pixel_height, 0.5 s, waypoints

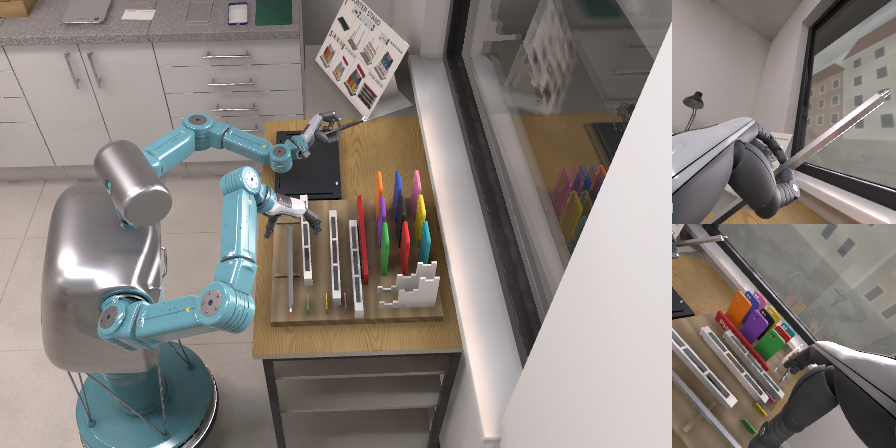R -114 1191 1043, 0 100 0, 98 0 18, 96, tips 15 -12 123, 21 106 124, 4 106 125. L 15 1295 1558, 94 28 22, 0 61 -80, 2, tips 18 -33 107, 19 -57 109, 6 -45 63. Base. Camera 1466, 0 75 67, 100 0 0

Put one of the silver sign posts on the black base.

R291230274 L346114182487471463498t500493497i501508495m500500500 B500500500
